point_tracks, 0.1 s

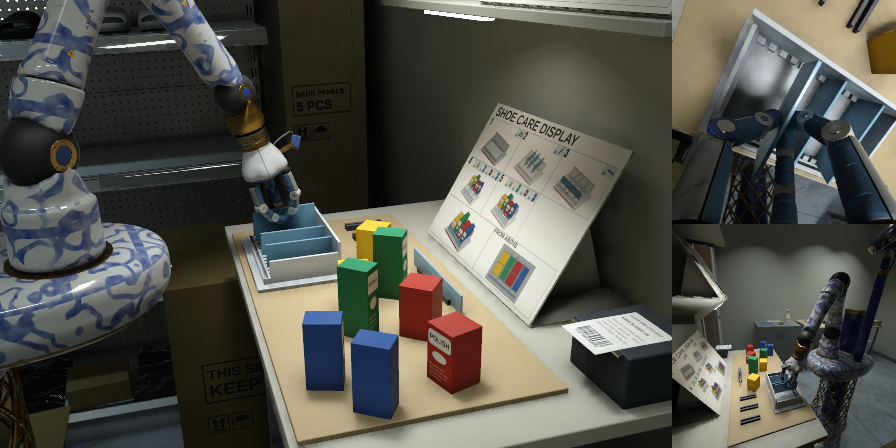R -101 -17 1313, 32 86 39, 25 32 -91, 1, tips 0 -11 146, 6 4 146, -6 4 145. Base. Camera 1388, -4 -94 -35
0: (260.3, 158.7, 1.266)
1: (281.8, 212.8, 1.322)
2: (283.7, 216.1, 1.304)
3: (0.000, -0.011, 0.146)
4: (0.006, 0.004, 0.146)
5: (-0.006, 0.004, 0.145)
base: (0.000, 0.000, 0.000)

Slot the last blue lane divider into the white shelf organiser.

0: (259.8, 160.3, 1.267)
1: (281.4, 214.3, 1.323)
2: (283.3, 217.5, 1.305)
3: (0.000, 0.003, 0.139)
4: (-0.005, -0.006, 0.137)
5: (0.007, -0.006, 0.135)
